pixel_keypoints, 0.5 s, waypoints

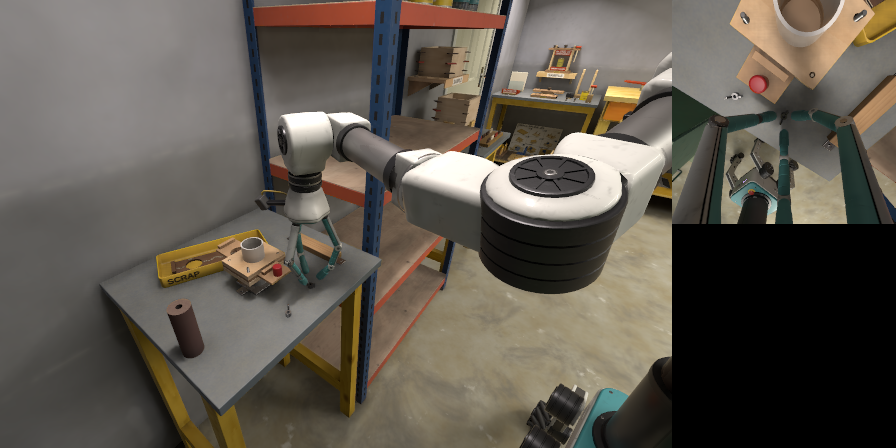R -55 107 677, 0 86 51, 52 -44 73, 26, tips 0 -20 200, 17 9 199, -17 10 199. Base. Camera 476, 0 -86 -51

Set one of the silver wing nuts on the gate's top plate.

R471517520467597515480577521t500500500i500500500m500500500 B500500500
